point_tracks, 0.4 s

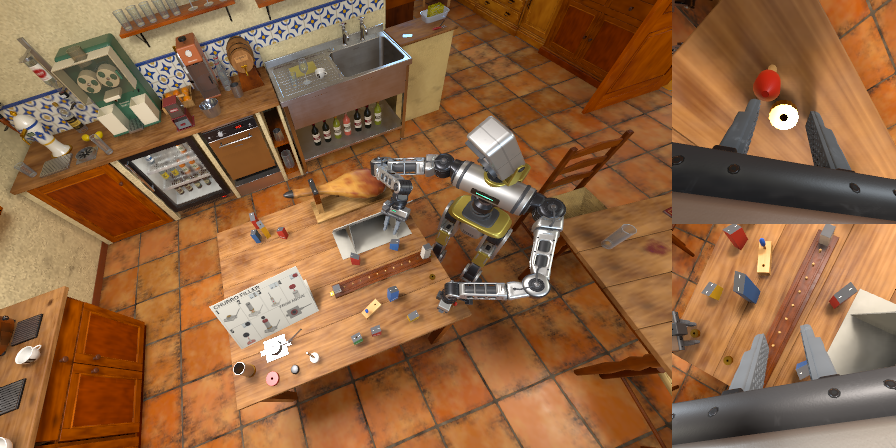R 242 25 1248, -15 84 53, -83 -39 39, 36. L 515 390 1343, 14 54 83, -52 75 -40, 50. Base. Camera 1421, -14 -53 -83
0: (396.2, 205.1, 1.185)
1: (394.9, 231.1, 1.237)
2: (383.6, 226.1, 1.259)
10: (447.2, 296.3, 1.243)
11: (439.7, 310.7, 1.329)
12: (445.1, 298.0, 1.357)
base: (0.000, 0.000, 0.000)

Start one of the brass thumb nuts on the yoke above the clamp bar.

0: (396.2, 205.1, 1.185)
1: (395.0, 231.1, 1.237)
2: (383.6, 226.1, 1.259)
10: (447.1, 296.7, 1.248)
11: (439.5, 311.0, 1.334)
12: (444.9, 298.3, 1.362)
